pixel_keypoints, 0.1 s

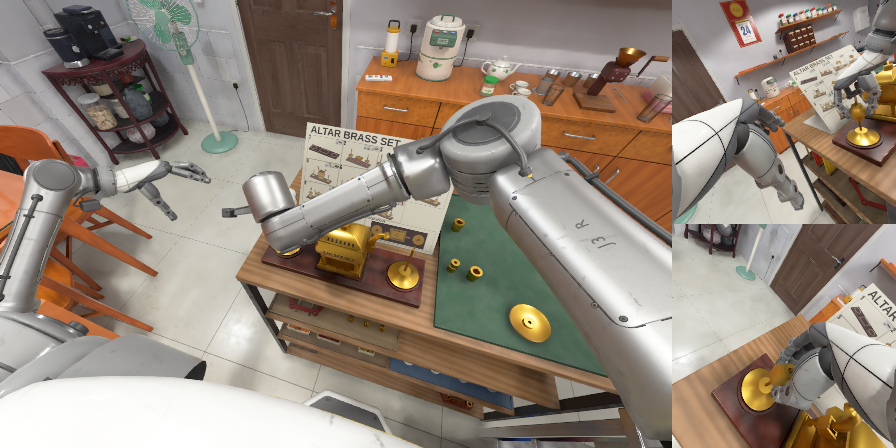R -138 2 695, 1 65 76, -5 -76 65, 29, tips 15 27 134, 26 72 135, 8 73 135, -11 46 60. L -372 -67 667, 44 47 77, -55 81 -18, 104, tips 9 10 133, 25 -112 135, 6 -113 135, -11 -113 131. Base. Camera 654, 0 -63 -78

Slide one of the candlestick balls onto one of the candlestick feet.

R440459526448515530449500515t496515496i499494499m500493498r500500501 L306415500 B500500500
